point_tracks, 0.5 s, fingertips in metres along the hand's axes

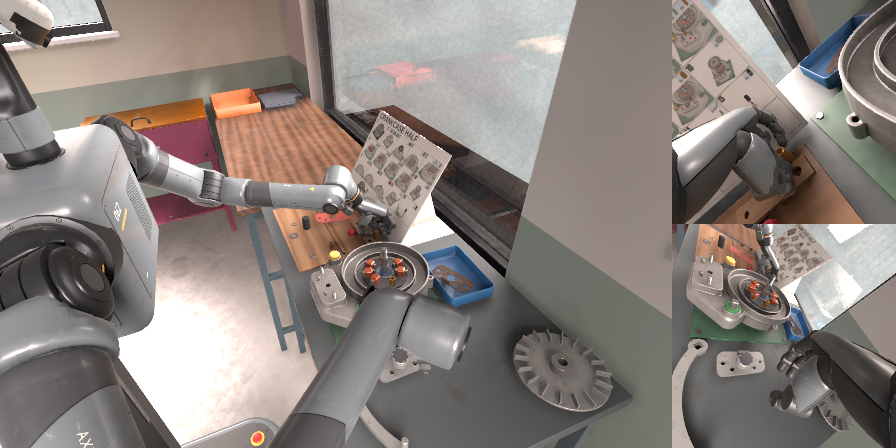R 162 230 641, 9 82 57, 36 -56 75, 30, tips 17 24 123, 26 70 125, 6 70 124, -13 41 66. L 121 33 1102, 7 82 57, -97 19 -15, 10, tips 17 -27 108, 26 -65 109, 6 -44 75, -13 -41 66. Base. Camera 702, -8 -81 -58
0: (431.4, 306.7, 0.573)
1: (424.9, 366.1, 0.622)
2: (429.7, 342.5, 0.659)
3 thumb: (0.017, 0.024, 0.123)
4 index: (0.026, 0.070, 0.125)
5 middle: (0.006, 0.070, 0.124)
6 ring: (-0.013, 0.041, 0.066)
10: (374.9, 199.9, 1.034)
11: (370.5, 234.9, 1.100)
12: (380.1, 232.9, 1.105)
13 thumb: (0.017, -0.027, 0.108)
14 index: (0.026, -0.065, 0.109)
15 middle: (0.006, -0.044, 0.075)
16 ring: (-0.013, -0.041, 0.066)
base: (0.000, 0.000, 0.000)

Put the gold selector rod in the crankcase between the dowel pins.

0: (431.1, 306.8, 0.573)
1: (424.6, 366.2, 0.622)
2: (429.5, 342.5, 0.660)
3 thumb: (0.017, 0.023, 0.123)
4 index: (0.025, 0.070, 0.125)
6 ring: (-0.013, 0.041, 0.067)
10: (375.0, 200.6, 1.035)
11: (371.5, 235.3, 1.102)
12: (379.1, 233.8, 1.105)
13 thumb: (0.017, -0.031, 0.108)
14 index: (0.026, -0.060, 0.109)
